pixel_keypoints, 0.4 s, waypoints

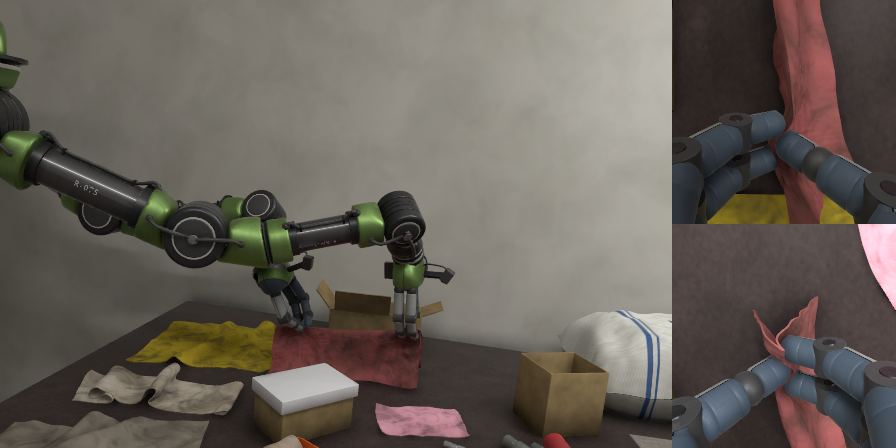R 138 204 1055, 2 99 12, -33 12 -94, 0, tips 0 -5 142, 12 6 144, -12 6 144. L -70 199 1095, 42 89 18, -28 31 -91, 0, tips 0 4 142, 12 -8 145, -12 -8 145. Camera 444, 8 -99 -14

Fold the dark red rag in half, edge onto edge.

R572559507573646517571651517t500515492i500488494m500488495 L443545518465628519468622519t500497499i500503499m500505498
